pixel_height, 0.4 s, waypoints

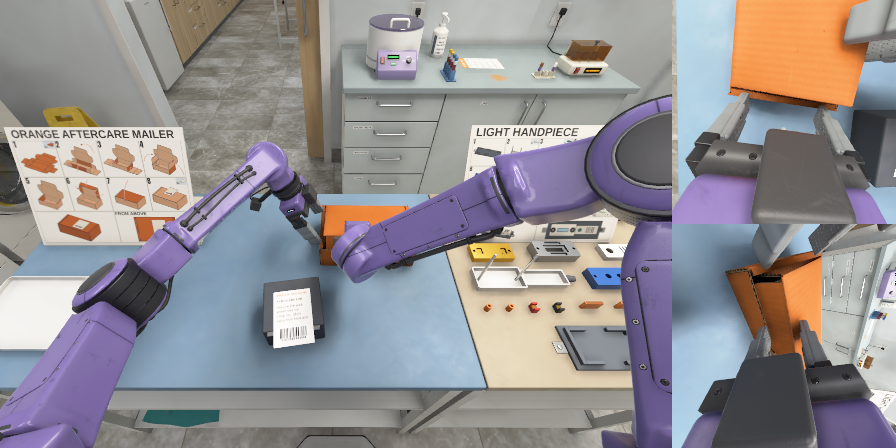R 43 529 417, 2 72 70, 1 -70 72, 43. L -50 552 489, 43 90 0, -2 1 -100, 94. Base. Head 0 49. Camera 629, 0 75 66, 100 0 0

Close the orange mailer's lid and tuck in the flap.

R353246091462500502522 L315226064499500503501 B500500500
